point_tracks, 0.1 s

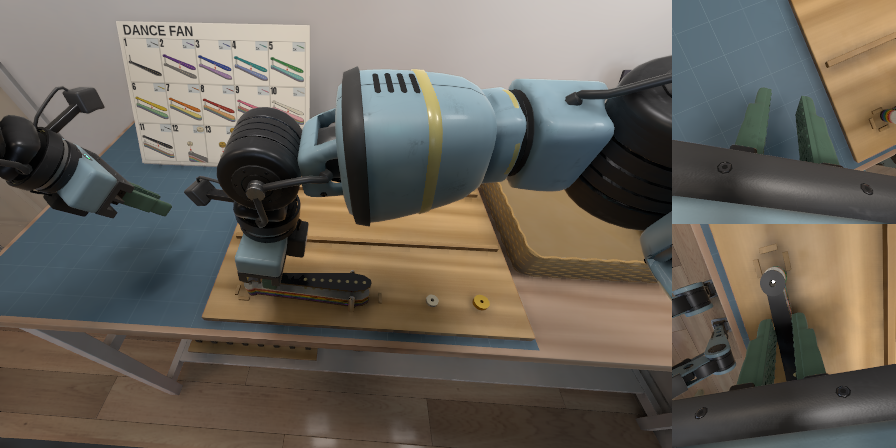R -94 74 416, -14 64 76, 7 -76 65, 16. L -279 -32 436, 32 26 91, 78 47 -41, 24. Base. Camera 432, 0 -65 -76
0: (267.9, 220.6, 0.325)
1: (268.2, 284.0, 0.405)
2: (273.6, 262.6, 0.428)
10: (60.5, 167.6, 0.327)
11: (161.6, 208.4, 0.427)
12: (146.9, 195.7, 0.445)
base: (0.000, 0.000, 0.000)

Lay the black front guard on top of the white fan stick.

0: (267.6, 222.9, 0.328)
1: (268.4, 283.9, 0.409)
2: (273.0, 265.4, 0.429)
10: (60.5, 167.6, 0.327)
11: (161.6, 208.4, 0.427)
12: (146.9, 195.8, 0.445)
